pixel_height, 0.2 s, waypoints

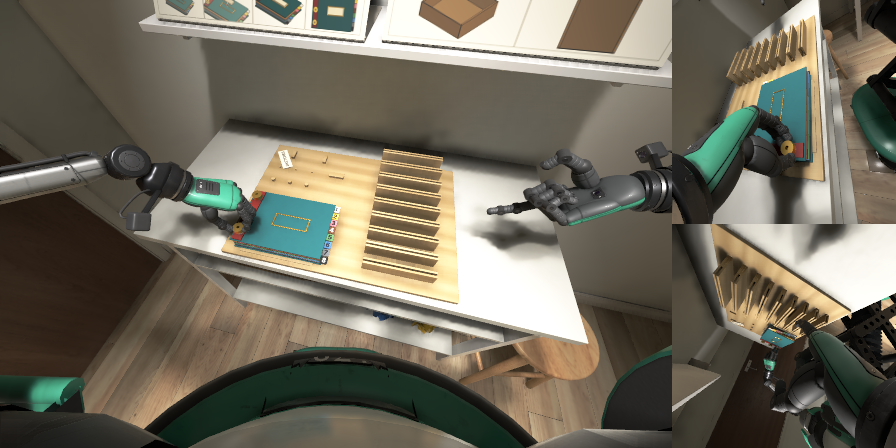R 315 288 291, -90 -27 34, -31 95 -6, 56, tips 17 21 106, 26 143 97, 6 40 64, -10 38 59, -21 38 54. L -224 456 298, -1 100 -1, -97 -1 -25, 17, tips 14 -30 124, 24 -62 125, 7 -62 126, -11 -43 56, -22 -42 51. Base. Head 1 52. Camera 526, 0 83 55, 100 0 0

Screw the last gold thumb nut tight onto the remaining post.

R525173238500500500499i500499500m500500501r500500500l501500500 L236226069499552499485t500488496i499506498m500508497r500500500l501501501 B500500500 E500500
